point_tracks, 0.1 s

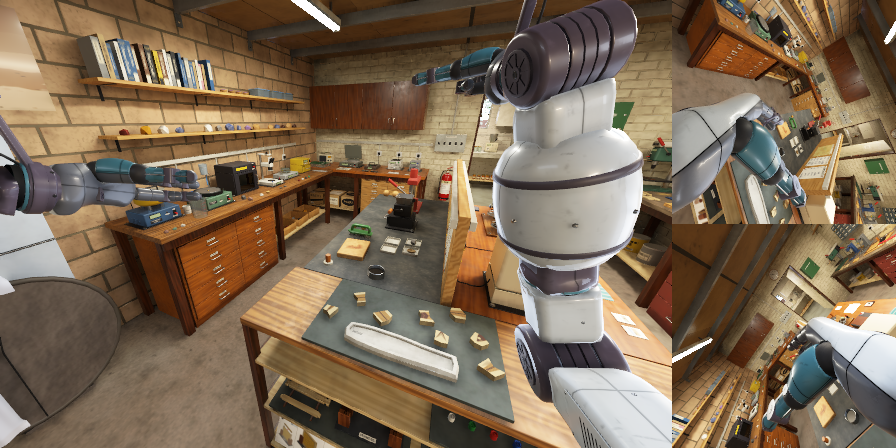R 221 -286 492, -54 -29 79, 84 -20 50, 85, tips 21 -14 152, 22 129 153, 8 55 93. L -273 -74 449, 88 -5 47, 47 -1 -88, 119, tips 21 14 152, 30 -130 154, 6 -130 154. Camera 700, 0 -92 -39
0: (510.5, 68.2, 0.396)
1: (427.5, 78.9, 0.465)
2: (459.9, 83.4, 0.518)
3: (0.021, -0.014, 0.152)
4: (0.022, 0.129, 0.153)
5: (0.008, 0.055, 0.093)
10: (100.3, 180.5, 0.392)
11: (184.3, 176.2, 0.387)
12: (189.3, 187.8, 0.510)
13: (0.021, 0.014, 0.152)
14: (0.030, -0.130, 0.154)
15: (0.006, -0.130, 0.154)

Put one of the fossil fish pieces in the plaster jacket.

0: (513.0, 73.7, 0.400)
1: (432.4, 89.4, 0.477)
2: (460.1, 89.8, 0.520)
3: (0.021, -0.006, 0.153)
4: (0.021, 0.113, 0.154)
10: (100.4, 180.4, 0.392)
11: (184.4, 176.1, 0.387)
12: (189.4, 187.7, 0.510)
